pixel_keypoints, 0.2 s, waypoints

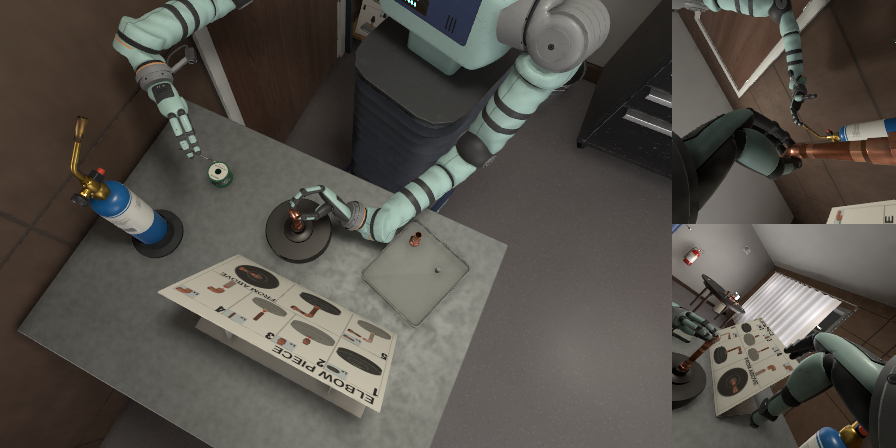R -277 -160 806, 25 75 61, 33 53 -79, 81, tips 13 -10 103, 18 89 104, 3 90 105. L -86 -31 876, -90 33 -27, 21 89 40, 12, tips 14 -24 104, 19 -50 106, 3 -48 105. Base. Camera 979, -1 -32 -95

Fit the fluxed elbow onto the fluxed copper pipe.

R326287499356362499358390500t500500500i500500500m500500500 L510451505461485504459471509t502483494i498513496m501506498 B501500500
